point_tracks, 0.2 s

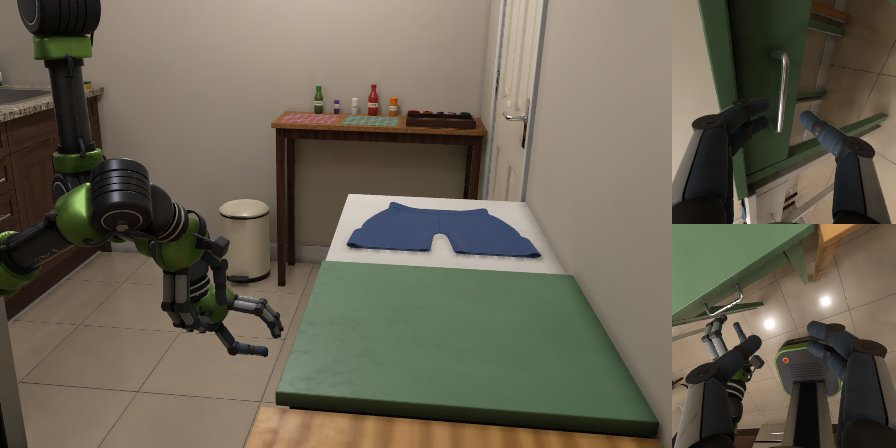R -192 128 968, 23 88 42, -42 48 -78, 50, tips 0 -34 146, 12 33 146, -12 33 147. L -124 208 1171, 85 52 7, -51 79 33, 33, tips 0 26 146, 12 -24 147, -12 -24 147. Base. Camera 647, 2 -95 -32
0: (180.2, 238.7, 0.918)
1: (219.6, 295.2, 0.995)
2: (192.9, 322.4, 0.941)
3: (0.000, -0.034, 0.146)
4: (0.012, 0.033, 0.146)
5: (-0.012, 0.033, 0.147)
10: (208.7, 304.4, 1.162)
11: (259.3, 348.8, 1.180)
12: (273.3, 327.1, 1.162)
13: (0.000, 0.026, 0.146)
14: (0.012, -0.024, 0.147)
15: (-0.012, -0.024, 0.147)
base: (0.000, 0.000, 0.000)

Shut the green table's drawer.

0: (180.2, 238.6, 0.918)
1: (219.6, 295.2, 0.995)
2: (192.9, 322.3, 0.941)
4: (0.012, 0.033, 0.147)
5: (-0.012, 0.034, 0.146)
10: (190.3, 293.4, 1.159)
11: (241.4, 337.8, 1.177)
12: (254.9, 316.3, 1.159)
13: (0.000, 0.025, 0.146)
14: (0.012, -0.023, 0.147)
15: (-0.012, -0.024, 0.146)
